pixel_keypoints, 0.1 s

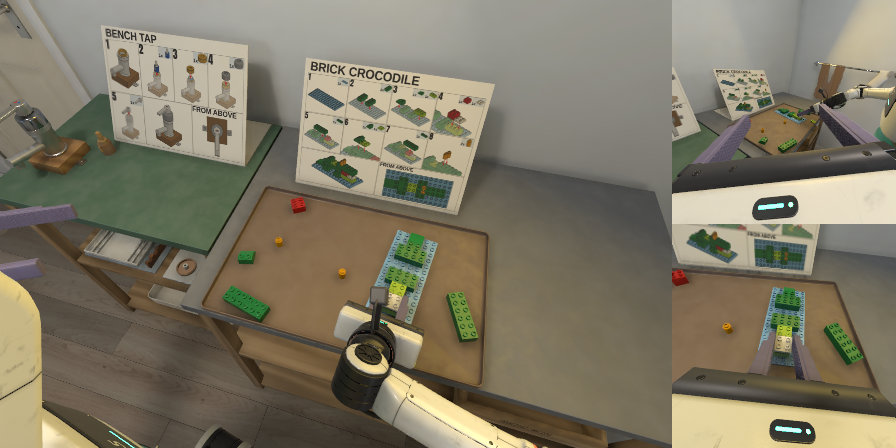R 110 146 689, 31 -17 93, 92 31 -25, 31. L -420 20 526, 96 -17 20, 26 56 -78, 128. Base. Camera 692, -1 -60 -80

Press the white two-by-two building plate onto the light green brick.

R543654508550610501560615512 B500500500
